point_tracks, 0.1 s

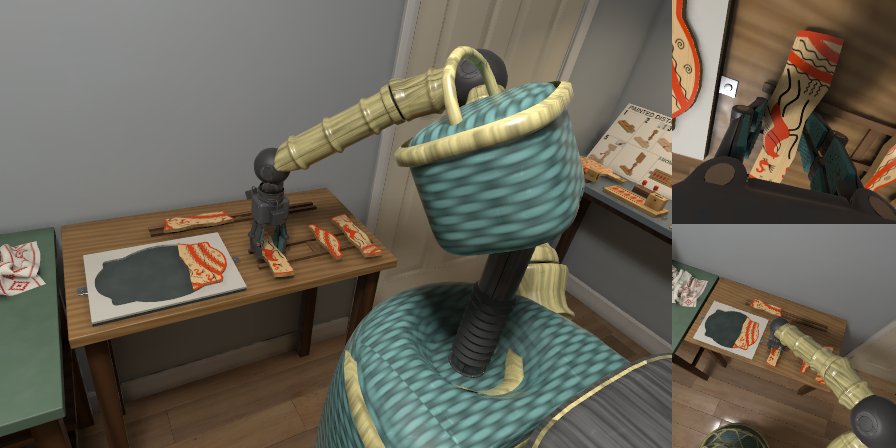R -178 58 1190, -12 84 53, 84 -19 50, 53. Base. Camera 1516, 12 -84 -53
0: (269.3, 205.7, 1.126)
1: (254.1, 248.2, 1.171)
2: (279.6, 242.1, 1.208)
base: (0.000, 0.000, 0.000)

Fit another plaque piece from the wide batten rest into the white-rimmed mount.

0: (268.1, 200.0, 1.116)
1: (254.3, 243.1, 1.162)
2: (277.7, 237.0, 1.197)
